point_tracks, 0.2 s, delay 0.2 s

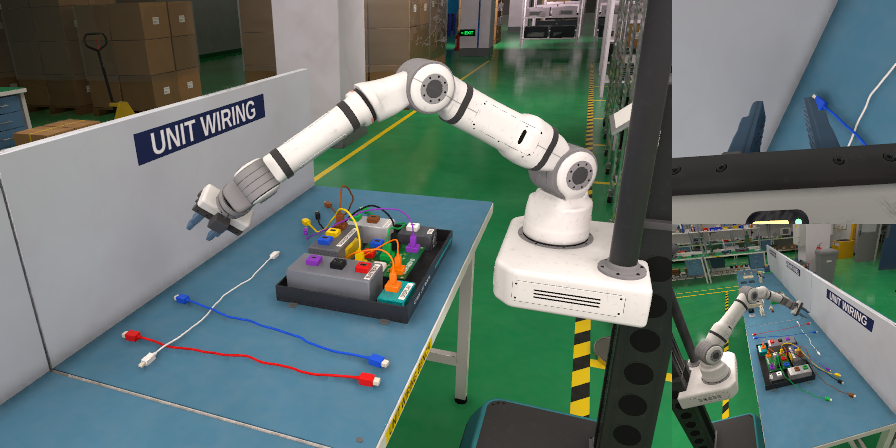R -289 11 1218, -63 41 66, 77 48 42, 38. Base. Camera 636, -4 -93 -37
0: (228.7, 204.1, 1.139)
1: (188.9, 221.8, 1.206)
2: (212.2, 234.8, 1.231)
base: (0.000, 0.000, 0.000)

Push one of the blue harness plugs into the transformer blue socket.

0: (221.7, 238.2, 1.166)
1: (180.8, 260.6, 1.221)
2: (203.4, 257.7, 1.264)
